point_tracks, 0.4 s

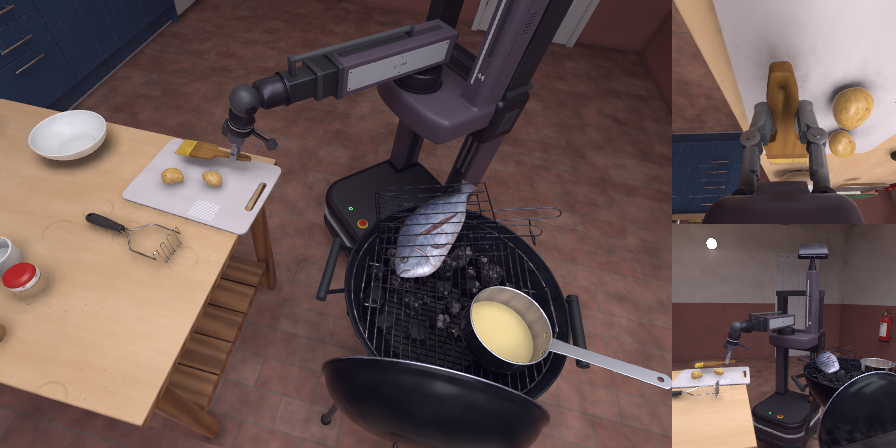R -284 -196 1014, -34 51 79, -21 78 -59, 20. Camera 849, 6 -59 -81
0: (239.6, 122.6, 0.919)
1: (236.9, 149.0, 1.026)
2: (231.6, 158.5, 1.002)

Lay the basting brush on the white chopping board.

0: (242.4, 134.7, 0.950)
1: (237.7, 161.2, 1.051)
2: (235.2, 165.9, 1.039)
